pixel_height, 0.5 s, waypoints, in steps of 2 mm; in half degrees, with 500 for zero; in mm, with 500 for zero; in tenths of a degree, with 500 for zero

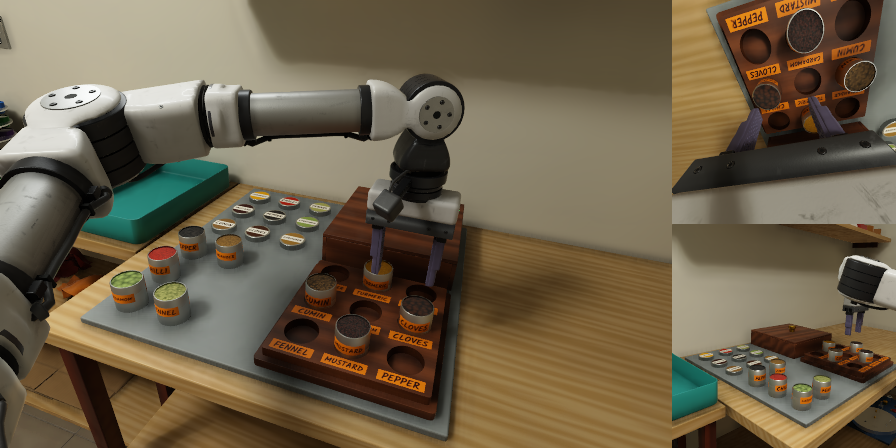R 110 317 458, 0 100 0, -95 0 32, 66. Base. Camera 1302, 2 48 88, 100 -5 0

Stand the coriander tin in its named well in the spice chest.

R292226496500500500500 B500500500
